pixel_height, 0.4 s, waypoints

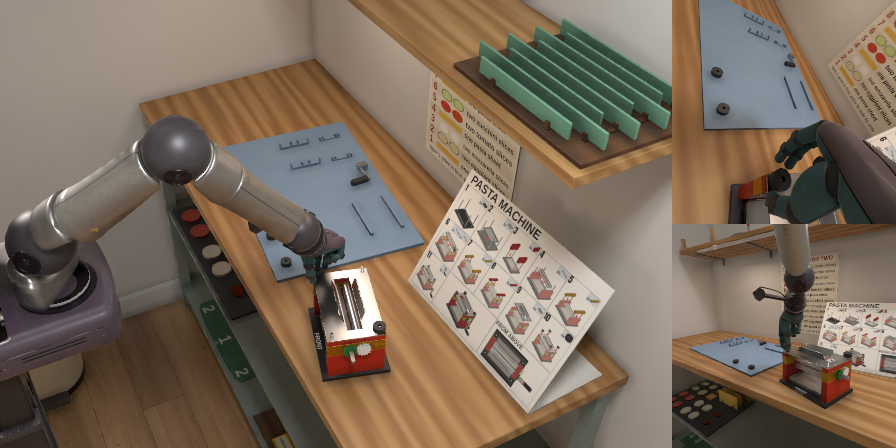R -52 1156 1201, 0 100 0, 34 0 94, 34, tips 15 23 124, 23 72 126, 6 72 126, -10 41 66, -21 40 59. Base. Camera 1290, -1 65 76, 100 1 0

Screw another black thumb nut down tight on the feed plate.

R317270134501386501500t500500500m500500500r500500499l500500500 B500500500
